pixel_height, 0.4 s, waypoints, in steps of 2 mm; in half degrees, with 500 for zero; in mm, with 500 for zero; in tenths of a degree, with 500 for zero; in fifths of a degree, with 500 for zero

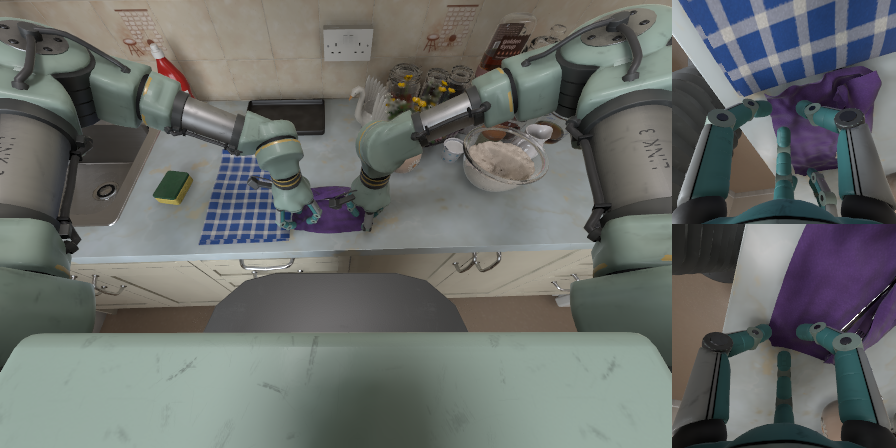R 74 543 331, -3 100 -1, 5 1 100, 34, tips 0 -25 146, 22 12 146, -21 13 147. L -92 542 329, 4 100 0, -26 2 97, 32, tips 0 24 147, 21 -12 146, -21 -12 146. Base. Head 0 60. Camera 1485, 0 87 50, 100 0 0

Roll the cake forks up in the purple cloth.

R364216469501460499499t500500500i500500500m500500500 L299217469500500502499t500500500i500500500m500500500 B500500500
